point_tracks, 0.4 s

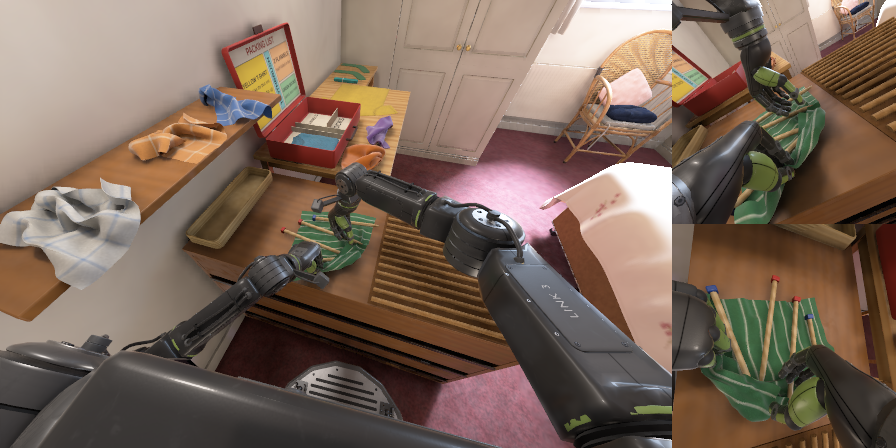R 29 44 697, 29 86 42, -52 -23 82, 37, tips 15 21 124, 21 73 125, 4 73 125, -13 73 122, -28 75 110. L -52 127 656, 21 55 81, -26 83 -50, 0, tips 14 -38 125, 21 -51 126, 4 -49 126, -12 -47 122, -28 -49 109. Base. Head 12 50. Camera 1315, 0 -64 -77
0: (333.1, 202.7, 0.646)
1: (349.6, 239.9, 0.674)
2: (339.4, 234.8, 0.720)
3: (0.015, 0.021, 0.124)
4: (0.021, 0.073, 0.125)
5: (0.004, 0.073, 0.125)
6: (-0.013, 0.073, 0.122)
7: (-0.028, 0.075, 0.110)
10: (304.3, 247.1, 0.560)
11: (316.2, 269.4, 0.651)
12: (318.3, 263.1, 0.661)
13: (0.014, -0.038, 0.125)
14: (0.021, -0.051, 0.126)
15: (0.004, -0.049, 0.126)
16: (-0.012, -0.047, 0.122)
17: (-0.028, -0.049, 0.109)
base: (0.000, 0.000, 0.000)
head: (0.208, 0.872)

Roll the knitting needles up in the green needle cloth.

0: (332.6, 206.8, 0.656)
1: (349.4, 243.1, 0.684)
2: (339.4, 238.1, 0.730)
3: (0.015, 0.022, 0.124)
5: (0.004, 0.072, 0.125)
7: (-0.028, 0.074, 0.110)
10: (304.3, 247.1, 0.560)
11: (316.3, 269.4, 0.651)
12: (318.3, 263.1, 0.661)
13: (0.015, -0.047, 0.123)
14: (0.020, -0.045, 0.124)
15: (0.004, -0.046, 0.125)
head: (0.206, 0.872)
